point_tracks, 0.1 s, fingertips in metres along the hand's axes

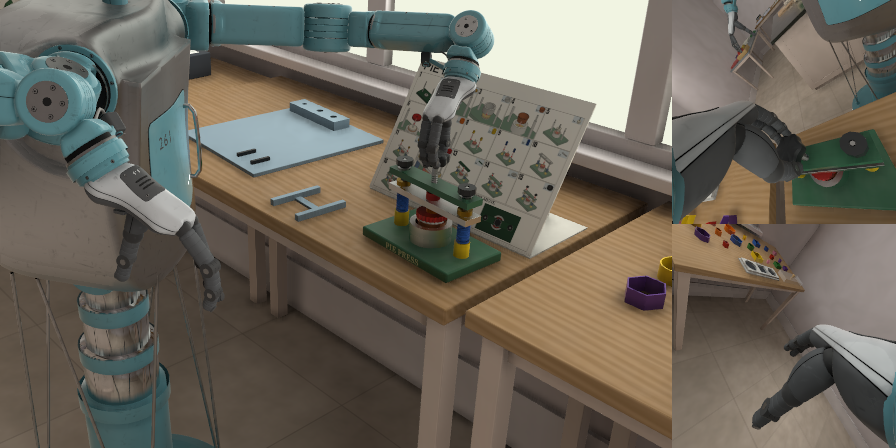R -185 64 886, -2 90 44, 92 19 -34, 96, tips 15 -12 123, 21 106 124, 4 106 125. L 178 -120 1431, 0 91 42, 46 -38 81, 38, tips 15 -19 124, 24 -73 125, 6 -72 125. Base. Camera 710, 1 -90 -44
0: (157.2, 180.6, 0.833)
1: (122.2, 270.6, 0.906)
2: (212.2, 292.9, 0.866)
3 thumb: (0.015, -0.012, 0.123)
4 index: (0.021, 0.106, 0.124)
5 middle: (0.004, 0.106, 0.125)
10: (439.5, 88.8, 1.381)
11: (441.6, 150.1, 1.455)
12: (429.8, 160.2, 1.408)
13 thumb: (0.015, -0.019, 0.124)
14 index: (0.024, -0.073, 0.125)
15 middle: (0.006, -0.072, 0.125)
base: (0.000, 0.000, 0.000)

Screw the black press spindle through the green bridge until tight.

0: (157.2, 180.5, 0.833)
1: (122.2, 270.5, 0.907)
2: (212.2, 292.8, 0.867)
10: (439.1, 88.8, 1.380)
11: (439.2, 151.4, 1.449)
12: (430.7, 158.9, 1.414)
13 thumb: (0.017, -0.033, 0.122)
14 index: (0.023, -0.066, 0.124)
15 middle: (0.006, -0.065, 0.123)
